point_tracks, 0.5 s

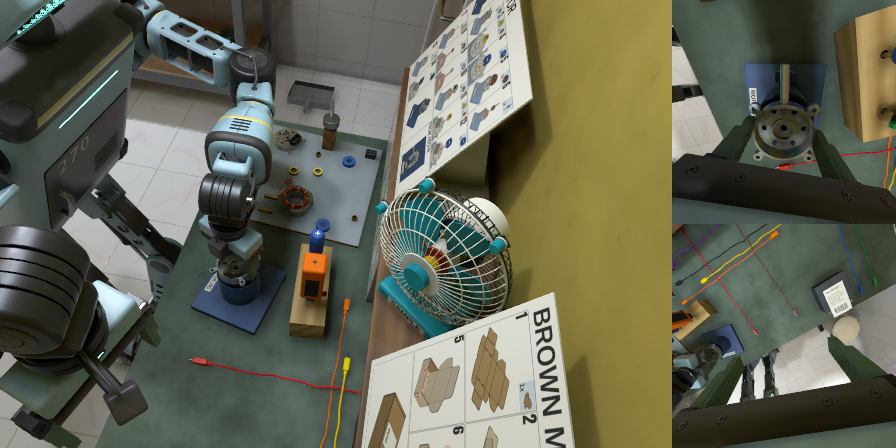R -238 169 495, -9 59 80, -45 69 -56, 110. L -200 77 935, -9 59 81, 83 50 -27, 73. Base. Camera 943, 9 -59 -81
0: (68.7, 338.4, 0.398)
1: (151.5, 332.1, 0.531)
2: (62.2, 441.7, 0.458)
10: (229.2, 226.8, 0.838)
11: (253.0, 274.0, 0.922)
12: (217.0, 249.8, 0.947)
base: (0.000, 0.000, 0.000)

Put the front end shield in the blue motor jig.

0: (68.6, 338.6, 0.398)
1: (151.4, 332.3, 0.531)
2: (62.1, 441.9, 0.458)
10: (231.3, 232.2, 0.855)
11: (253.9, 277.6, 0.940)
12: (219.7, 254.4, 0.964)
